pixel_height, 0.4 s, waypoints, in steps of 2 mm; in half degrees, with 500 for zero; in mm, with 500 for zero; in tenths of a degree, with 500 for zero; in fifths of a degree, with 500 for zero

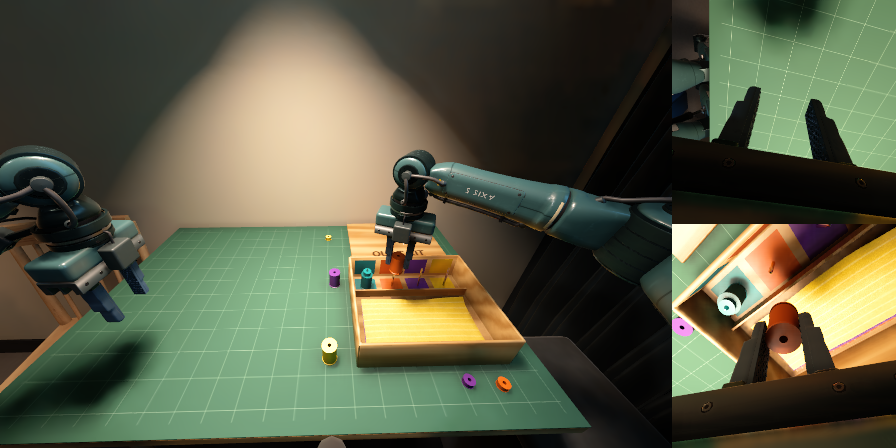R 140 332 392, 0 100 0, 92 0 -39, 29. L -340 294 249, 0 100 -1, -3 1 100, 44. Base. Head -1 31. Camera 1260, 0 52 86, 100 0 0

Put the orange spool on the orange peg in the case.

R397254457500502500495 B500500500
